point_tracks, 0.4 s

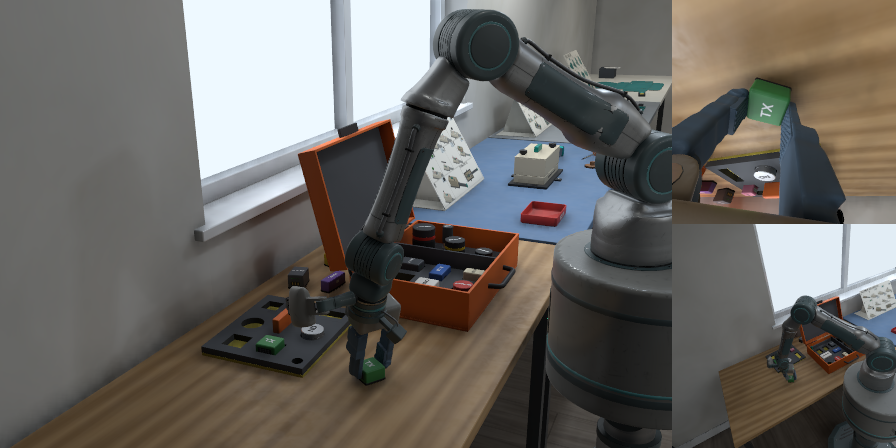R 41 267 1254, -9 85 52, -88 18 -45, 42. Base. Camera 685, -3 -95 -32
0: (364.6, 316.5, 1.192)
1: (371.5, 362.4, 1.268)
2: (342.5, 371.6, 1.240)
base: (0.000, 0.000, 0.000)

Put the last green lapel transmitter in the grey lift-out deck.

0: (360.5, 298.9, 1.186)
1: (364.6, 346.9, 1.259)
2: (340.7, 355.1, 1.233)
